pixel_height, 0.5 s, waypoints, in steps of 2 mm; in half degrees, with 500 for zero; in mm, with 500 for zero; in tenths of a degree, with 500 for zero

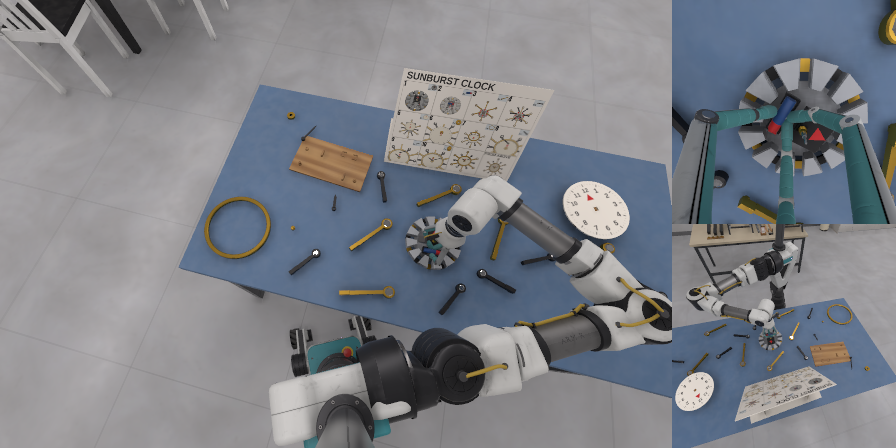R 293 913 266, 0 100 0, 24 0 97, 11, tips 0 -17 198, 5 8 197, -5 8 197. Base. Camera 1754, 0 93 36, 100 1 0

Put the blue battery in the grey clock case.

R433248428500501499501t500500500i500500499m500500499 B500500500
